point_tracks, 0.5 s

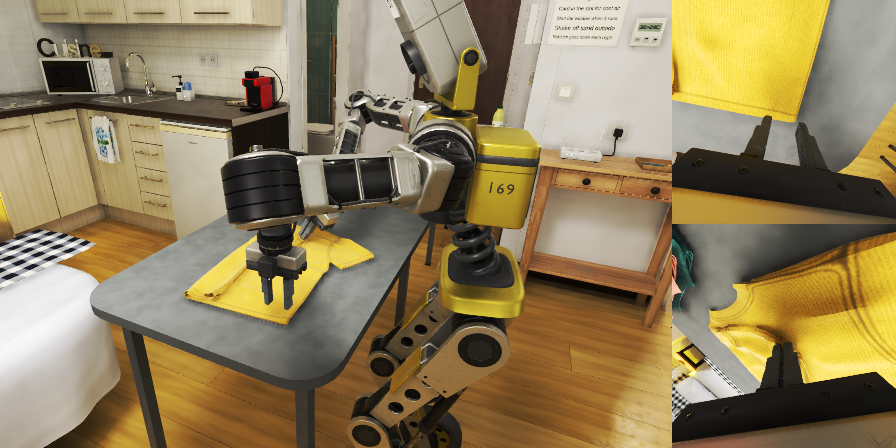R -93 29 1195, -46 70 55, 61 70 -38, 3. L -119 156 846, -2 91 41, 93 16 -32, 35. Base. Camera 545, 2 -91 -41
0: (321.4, 202.9, 1.130)
1: (300.8, 230.1, 1.199)
2: (305.5, 235.7, 1.191)
10: (274.9, 247.2, 0.797)
11: (289.3, 301.9, 0.837)
12: (265.8, 296.1, 0.855)
base: (0.000, 0.000, 0.000)

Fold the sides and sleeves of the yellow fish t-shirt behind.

0: (320.6, 202.8, 1.131)
1: (299.9, 229.7, 1.201)
2: (304.9, 235.8, 1.191)
10: (274.8, 247.3, 0.797)
11: (289.2, 302.0, 0.837)
12: (265.7, 296.1, 0.855)
